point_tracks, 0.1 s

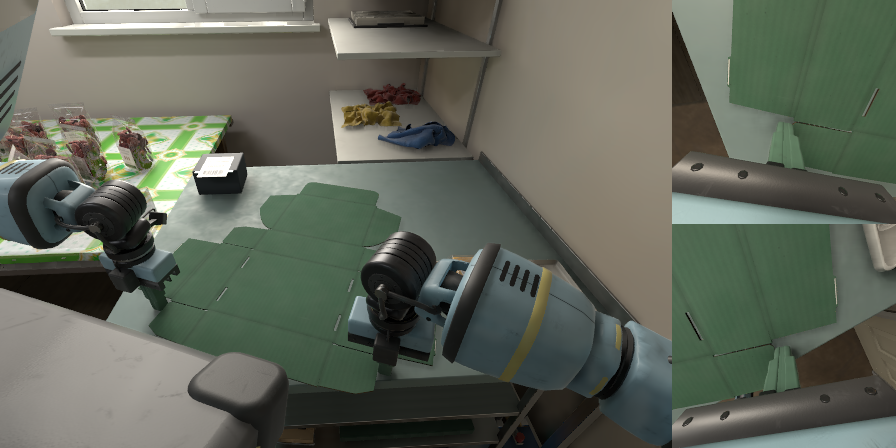R 77 219 521, 2 79 61, 96 17 -24, 0. L -328 145 623, 1 80 61, 95 18 -25, 0. Base. Camera 503, -1 -80 -61
0: (391.4, 315.7, 0.448)
1: (378.3, 362.5, 0.523)
2: (391.1, 366.0, 0.519)
10: (134.1, 253.4, 0.550)
11: (162.5, 302.5, 0.621)
12: (153.7, 300.0, 0.626)
base: (0.000, 0.000, 0.000)

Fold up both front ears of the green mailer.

0: (387.2, 314.9, 0.449)
1: (374.6, 361.6, 0.525)
2: (387.3, 365.0, 0.520)
10: (136.2, 253.6, 0.549)
11: (164.5, 302.9, 0.619)
12: (155.7, 300.3, 0.624)
